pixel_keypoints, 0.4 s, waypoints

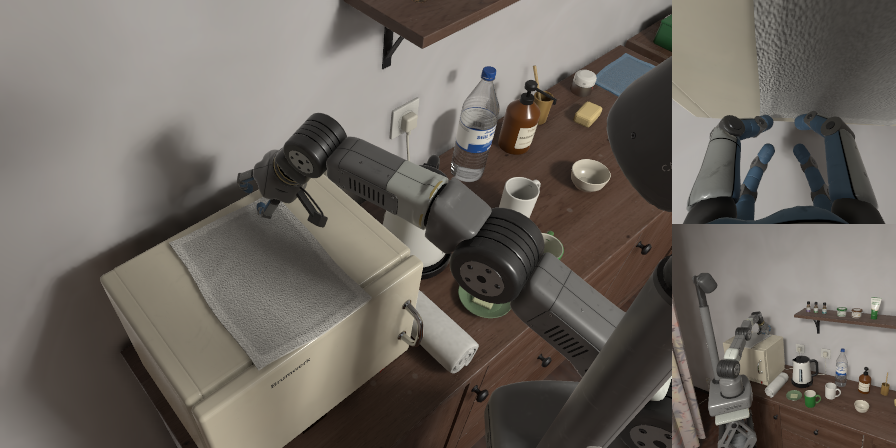R -120 -55 989, -41 22 89, -91 -20 -37, 36, tips 0 -25 123, 25 0 123, 0 24 123, -24 0 123. Camera 1891, 0 -66 -75

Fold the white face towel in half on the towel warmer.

R449425518439460515412450518t500500500i500500499m500500500r500500500
